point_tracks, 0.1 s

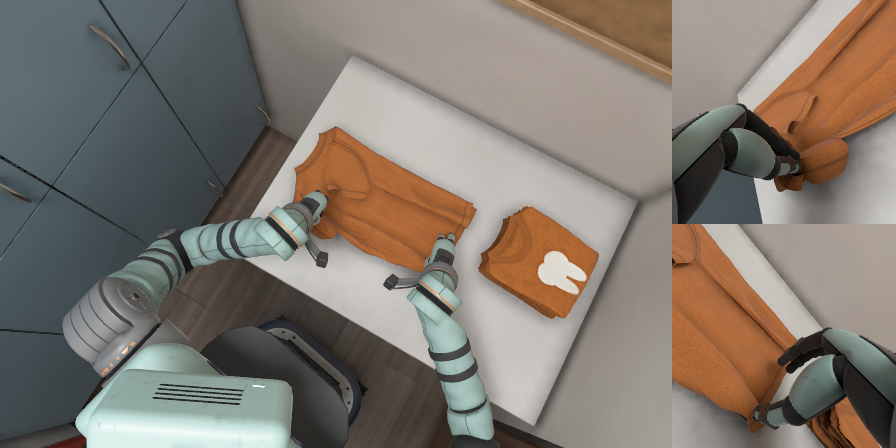R 200 68 1104, 3 18 98, 44 -89 15, 50, tips 13 8 105, 17 70 106, 3 71 105. L -41 -13 1099, -3 28 96, -44 86 -26, 0, tips 11 -33 105, 16 -42 105, 3 -43 106. Base. Camera 1146, 0 -23 -97
0: (444.1, 248.6, 0.986)
1: (426.8, 272.0, 1.099)
2: (441.1, 241.1, 1.110)
3: (0.013, 0.008, 0.105)
4: (0.017, 0.070, 0.106)
5: (0.003, 0.071, 0.105)
10: (314.0, 197.2, 0.983)
11: (312.2, 220.7, 1.096)
12: (316.7, 212.1, 1.101)
13: (0.011, -0.033, 0.105)
14: (0.016, -0.042, 0.105)
15: (0.003, -0.043, 0.106)
base: (0.000, 0.000, 0.000)

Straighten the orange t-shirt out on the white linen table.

0: (442.0, 252.5, 0.985)
1: (425.8, 273.7, 1.100)
2: (440.2, 242.5, 1.108)
3: (0.012, 0.007, 0.105)
4: (0.018, 0.070, 0.106)
5: (0.003, 0.070, 0.105)
10: (320.1, 186.3, 0.981)
11: (316.6, 212.5, 1.093)
12: (321.1, 204.1, 1.099)
13: (0.014, -0.053, 0.097)
14: (0.017, -0.032, 0.100)
15: (0.004, -0.037, 0.103)
